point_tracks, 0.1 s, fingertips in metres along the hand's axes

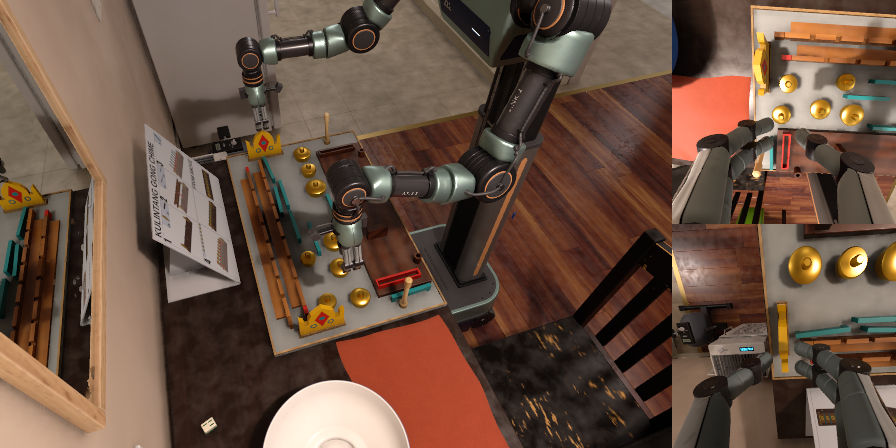R -240 -321 1424, 0 63 77, 31 74 -60, 23, tips 0 -21 146, 12 19 147, -12 19 147. L 23 74 1013, 0 63 77, -31 -74 60, 23, tips 0 21 146, 12 -19 146, -12 -19 146. Base. Camera 1800, 0 -63 -77
0: (253.8, 89.0, 1.331)
1: (257.9, 117.7, 1.437)
2: (260.7, 125.8, 1.411)
3 thumb: (0.000, -0.021, 0.146)
4 index: (0.012, 0.019, 0.147)
5 middle: (-0.012, 0.019, 0.147)
10: (346.0, 222.3, 0.921)
11: (342.1, 248.7, 1.026)
12: (348.2, 263.5, 1.001)
13 thumb: (0.000, 0.021, 0.146)
14 index: (0.012, -0.019, 0.146)
15 middle: (-0.012, -0.019, 0.146)
base: (0.000, 0.000, 0.000)

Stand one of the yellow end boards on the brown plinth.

0: (254.0, 89.3, 1.334)
1: (257.9, 117.8, 1.440)
2: (260.8, 126.1, 1.414)
4 index: (0.012, 0.020, 0.147)
5 middle: (-0.012, 0.020, 0.147)
10: (346.0, 222.3, 0.920)
11: (342.1, 248.8, 1.026)
12: (348.2, 263.5, 1.001)
